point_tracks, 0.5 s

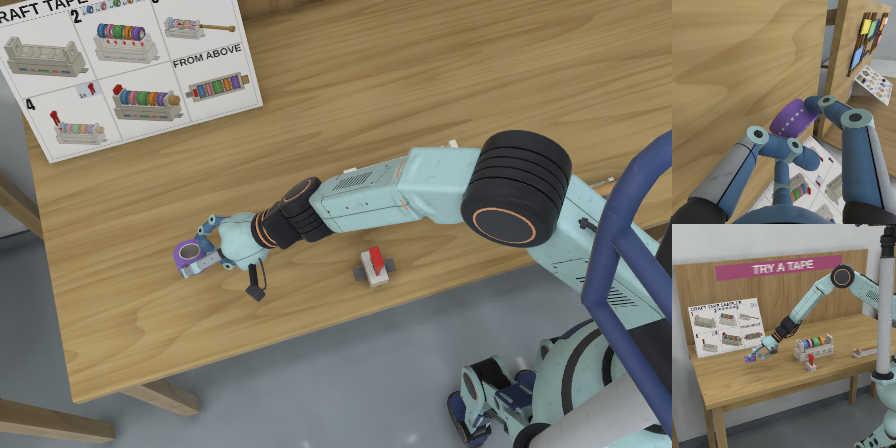R -226 61 1151, -76 33 56, -63 -60 -50, 51, tips 0 28 103, 33 15 148, -33 14 148. Base. Camera 1189, 1 -34 -94
0: (249.9, 236.8, 1.083)
1: (216.0, 271.2, 1.169)
2: (185.3, 247.1, 1.133)
3: (0.000, 0.028, 0.103)
4: (0.033, 0.015, 0.148)
5: (-0.033, 0.014, 0.148)
base: (0.000, 0.000, 0.000)

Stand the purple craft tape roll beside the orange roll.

0: (286.9, 226.2, 1.047)
1: (246.1, 265.6, 1.123)
2: (226.3, 237.7, 1.112)
3: (0.000, 0.028, 0.102)
4: (0.022, 0.013, 0.145)
5: (-0.021, 0.013, 0.146)
